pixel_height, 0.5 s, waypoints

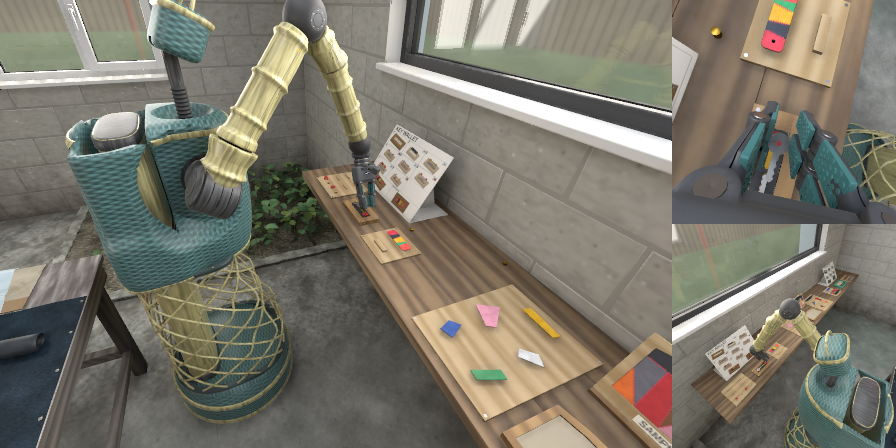R 132 649 1083, 15 91 -39, -93 0 -36, 23. Base. Camera 733, 1 57 82, 100 -1 0

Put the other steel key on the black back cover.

R366207059500500500495 B500500500
